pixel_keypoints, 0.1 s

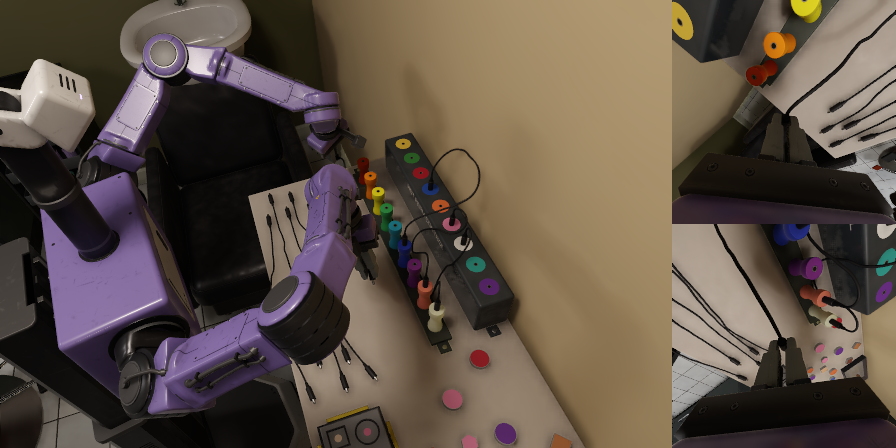R 68 94 1007, 37 75 55, 92 -21 -34, 11. L -7 -177 1259, 12 35 93, -65 73 -19, 10. Base. Camera 1006, -10 -63 -77

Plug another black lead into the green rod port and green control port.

R513466489532520506541520506 L495328481508380474511370474 B500500500
